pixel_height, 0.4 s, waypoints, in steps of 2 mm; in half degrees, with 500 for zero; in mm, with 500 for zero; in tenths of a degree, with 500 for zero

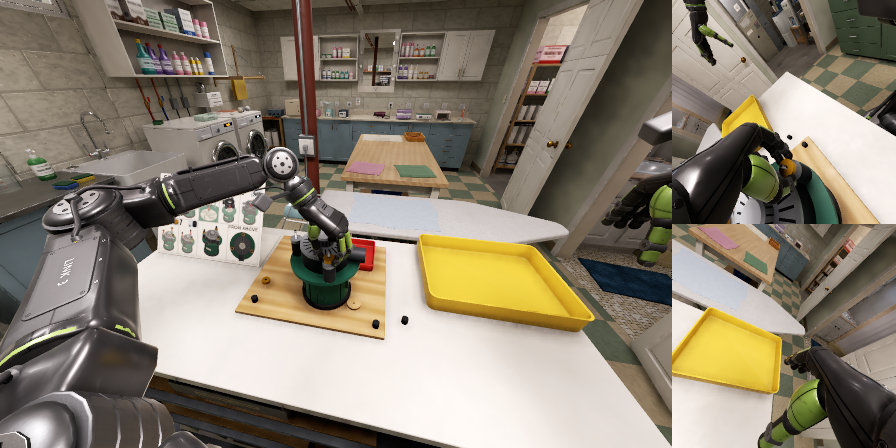R 469 215 289, 0 100 -1, 50 1 87, 96, tips 15 -12 123, 21 106 124, 4 106 125, -13 107 122, -28 104 102. L -17 344 387, -1 100 0, -95 -1 31, 20, tips 15 -29 124, 24 -64 125, 6 -64 125, -10 -40 65, -21 -39 59. Base. Camera 1424, 0 55 84, 100 0 0

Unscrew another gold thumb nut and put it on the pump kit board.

R627236605 L328256540500416500483t502481494i499510497m500510496r500500495l501499496 B500500500
